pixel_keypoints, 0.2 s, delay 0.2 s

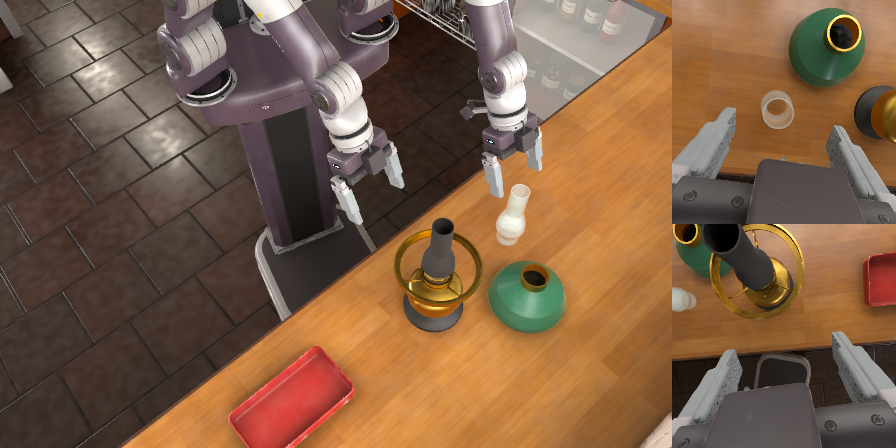R 69 -46 1031, 31 71 63, -72 61 -34, 94. L 350 -93 1151, 28 76 58, -80 52 -29, 94. Base. Camera 2021, -7 -57 -82

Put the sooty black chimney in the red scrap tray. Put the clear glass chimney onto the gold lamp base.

R555391474601445467560509461 L669346510654445511695401511 B500500500
